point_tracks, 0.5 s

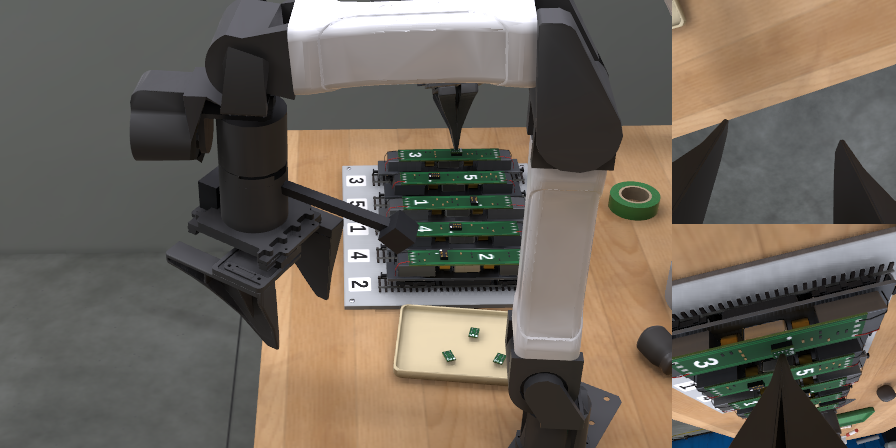R 154 -107 1391, 9 99 7, 100 -9 -2, 0. L -33 77 949, -2 80 60, -54 50 -68, 75. Camera 1620, -1 -82 -57
0: (446.4, 46.7, 1.383)
1: (446.7, 140.8, 1.392)
2: (462.2, 139.4, 1.391)
10: (296.6, 200.3, 0.877)
11: (265.6, 341.7, 0.917)
12: (326.5, 281.8, 0.981)

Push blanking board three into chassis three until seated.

0: (448.0, 43.2, 1.381)
1: (435.4, 138.9, 1.389)
2: (478.1, 134.5, 1.388)
10: (296.6, 200.3, 0.877)
11: (265.8, 341.8, 0.917)
12: (326.6, 281.7, 0.982)
